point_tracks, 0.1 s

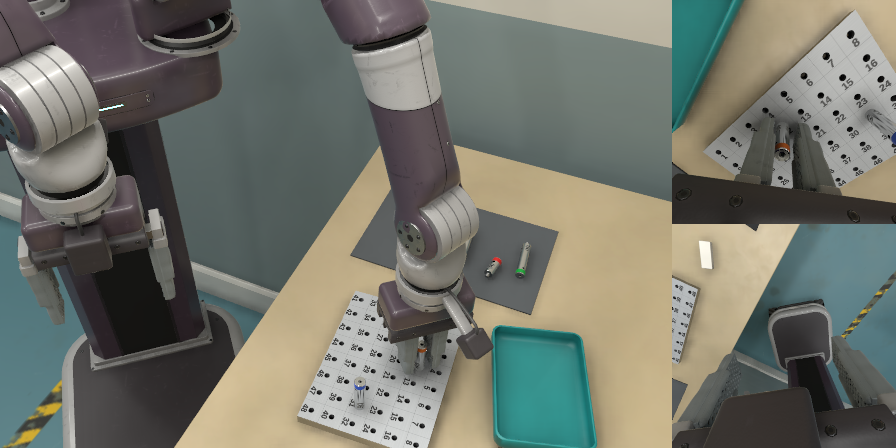R -217 67 672, 1 72 70, -96 21 -20, 94. L 98 157 824, 1 72 70, -96 20 -19, 22. Camera 722, -1 -72 -70
0: (78.3, 201.0, 0.589)
1: (170.3, 279.3, 0.684)
2: (50.1, 306.1, 0.661)
10: (426.1, 289.6, 0.740)
11: (401.3, 359.2, 0.820)
12: (434.2, 350.9, 0.828)

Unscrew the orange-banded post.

0: (78.5, 201.0, 0.589)
1: (170.5, 279.3, 0.684)
2: (50.4, 306.1, 0.661)
10: (426.7, 289.8, 0.740)
11: (401.7, 359.1, 0.820)
12: (434.7, 351.4, 0.827)
